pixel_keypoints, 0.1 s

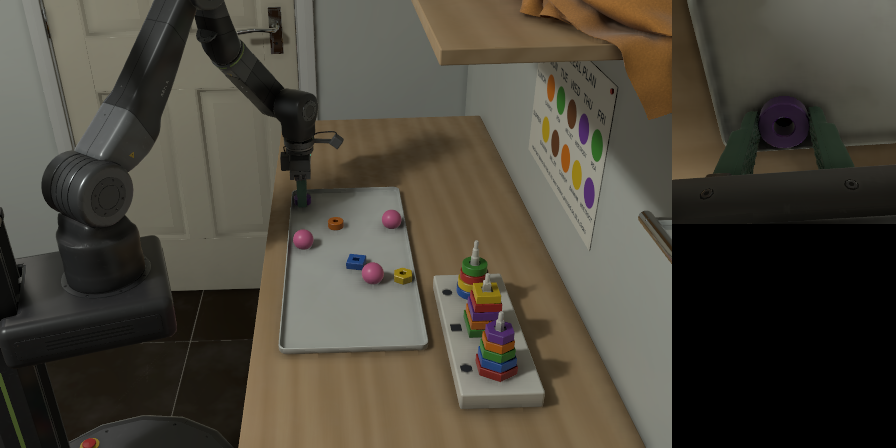R -80 -63 1716, 3 87 50, 3 50 -87, 40. Base. Camera 1619, -3 -87 -50

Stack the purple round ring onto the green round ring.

R467379484470443482470457488
